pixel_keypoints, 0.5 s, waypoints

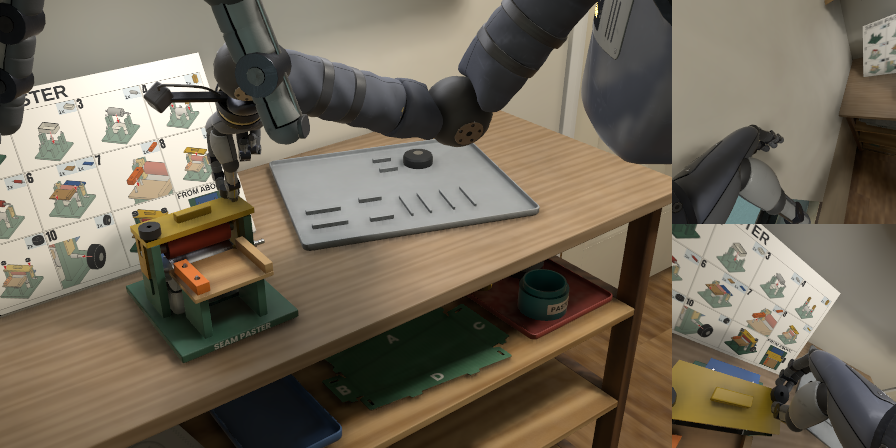R -148 -52 1073, 3 88 48, -33 -45 83, 19, tips 14 29 124, 23 64 126, 6 63 125, -10 43 56, -22 42 51. L -78 -43 302, 4 87 48, 99 2 -12, 96, tips 15 12 123, 21 -106 124, 4 -106 125, -13 -107 122, -28 -104 102. Base. Camera 619, -4 -87 -48

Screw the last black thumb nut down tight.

R383318500403448503383435498t500497500i500503500m500503500r500500500l501499500 L239052503 B500500501
